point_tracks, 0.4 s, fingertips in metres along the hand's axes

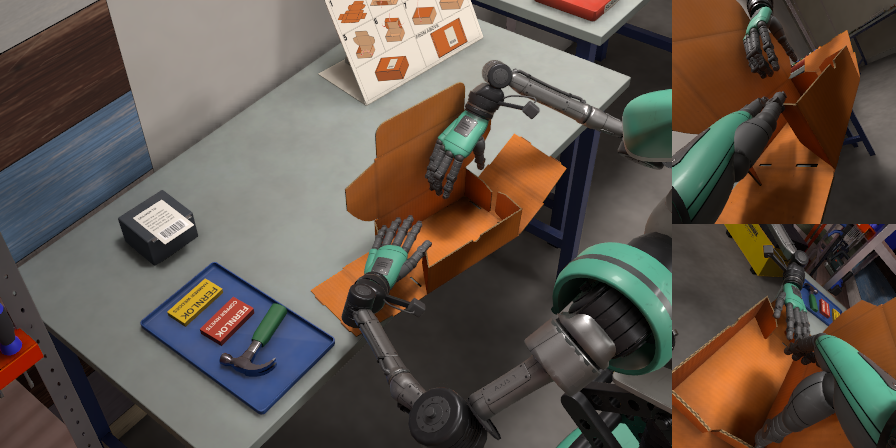R 259 -94 1817, 4 72 69, -71 50 -49, 96, tips 15 -12 123, 22 106 124, 4 106 125, -13 107 121, -28 104 102. L 143 98 1796, 34 24 91, -22 96 -18, 30, tips 58 -103 73, 27 -143 97, 5 -153 102, -18 -145 97, -40 -123 85. Base. Camera 2140, -6 -71 -70
0: (465.2, 130.6, 1.734)
1: (479.4, 164.0, 1.845)
2: (442.9, 190.9, 1.788)
3 thumb: (0.015, -0.012, 0.123)
4 index: (0.022, 0.106, 0.124)
5 middle: (0.004, 0.106, 0.125)
6 ring: (-0.013, 0.107, 0.121)
7 little: (-0.028, 0.104, 0.102)
10: (388.9, 259.0, 1.687)
11: (403.0, 283.4, 1.792)
12: (408.1, 259.2, 1.801)
13 thumb: (0.058, -0.103, 0.073)
14 index: (0.027, -0.143, 0.097)
15 middle: (0.005, -0.153, 0.102)
16 ring: (-0.018, -0.145, 0.097)
17 little: (-0.040, -0.123, 0.085)
base: (0.000, 0.000, 0.000)

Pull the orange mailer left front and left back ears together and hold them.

0: (461.1, 140.8, 1.738)
1: (478.4, 173.9, 1.846)
2: (437.8, 199.3, 1.797)
7 little: (-0.028, 0.105, 0.102)
10: (388.7, 261.4, 1.693)
11: (403.1, 286.9, 1.797)
12: (408.5, 261.8, 1.807)
13 thumb: (0.059, -0.101, 0.076)
14 index: (0.027, -0.144, 0.096)
15 middle: (0.005, -0.154, 0.101)
17 little: (-0.041, -0.116, 0.092)
